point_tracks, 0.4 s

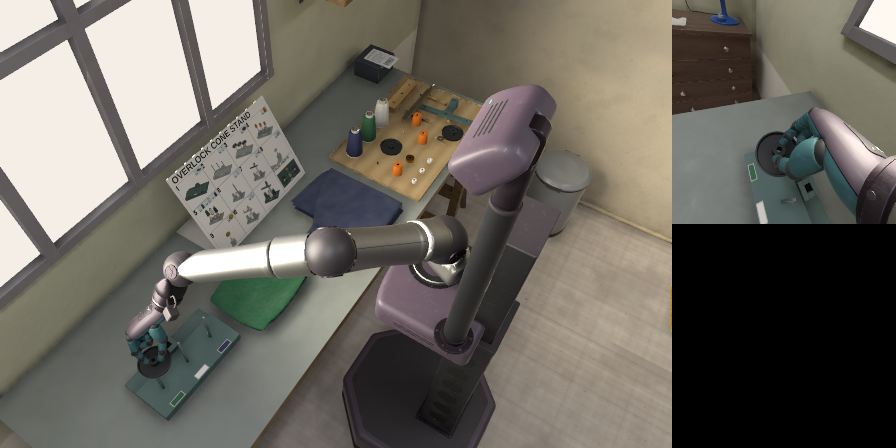R -419 306 1253, 10 87 48, -97 19 -15, 8, tips 16 30 124, 15 61 125, 7 45 63, -10 43 56, -22 42 51. Base. Camera 1363, 1 -61 -79
0: (137.2, 315.4, 1.195)
1: (157.8, 355.5, 1.255)
2: (145.4, 358.3, 1.250)
3: (0.016, 0.030, 0.124)
4: (0.015, 0.061, 0.125)
5: (0.007, 0.045, 0.063)
6: (-0.010, 0.043, 0.056)
7: (-0.022, 0.042, 0.051)
base: (0.000, 0.000, 0.000)

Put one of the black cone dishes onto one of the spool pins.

0: (133.5, 322.5, 1.200)
1: (152.5, 362.7, 1.259)
2: (143.6, 364.8, 1.256)
3: (0.017, 0.046, 0.120)
4: (0.018, 0.046, 0.120)
7: (-0.022, 0.042, 0.050)
